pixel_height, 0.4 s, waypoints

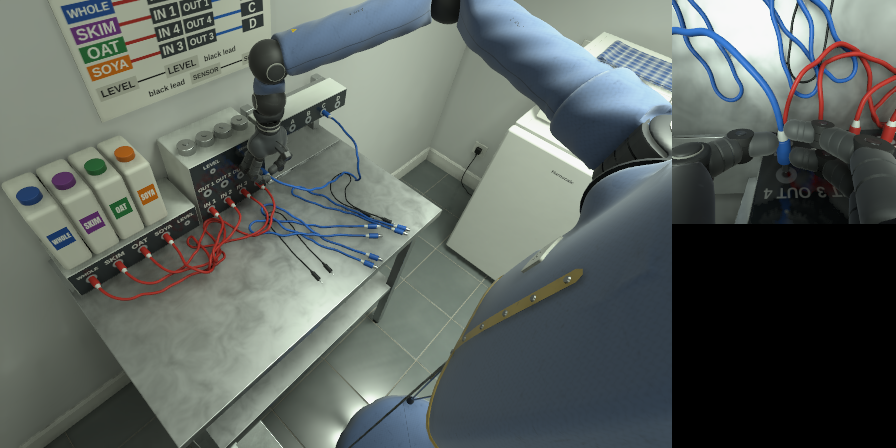R -121 794 814, -7 100 6, -76 -1 -65, 7, tips 0 -17 159, 15 9 161, -15 17 161. Base. Camera 898, 8 77 63, 100 -10 0

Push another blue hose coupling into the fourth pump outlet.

R263173101499500500493t500504498i500496498m500496498 B500500500
